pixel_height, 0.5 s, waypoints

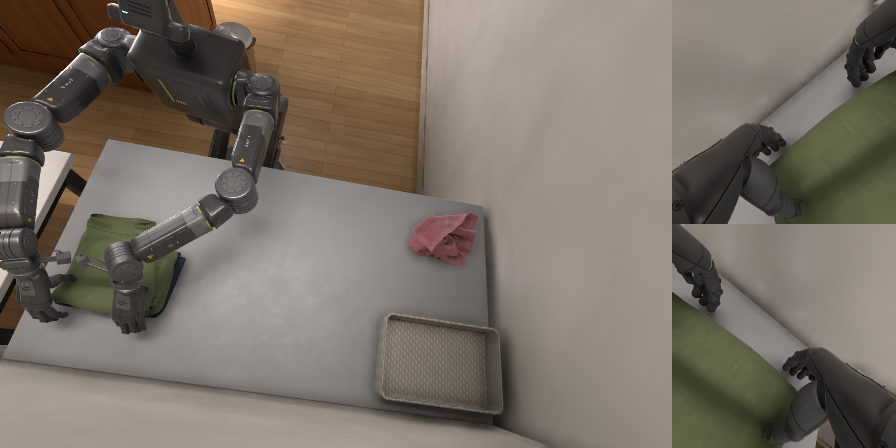R -621 982 143, 4 99 11, -6 11 -99, 81, tips 15 -1 124, 21 94 125, 4 95 125, -12 95 122, -27 96 107. L -434 982 118, -1 99 11, 21 -11 97, 81, tips 15 1 124, 21 -95 125, 4 -95 125, -12 -95 122, -28 -96 107. Base. Camera 1039, 11 92 37, 99 -12 0

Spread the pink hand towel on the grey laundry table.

R048278147491501502501t500500500i500500500m500500500r500500500l500500500 L128292148490503501501t500500500i499499500m500500500r500500499l500500500 B500500500
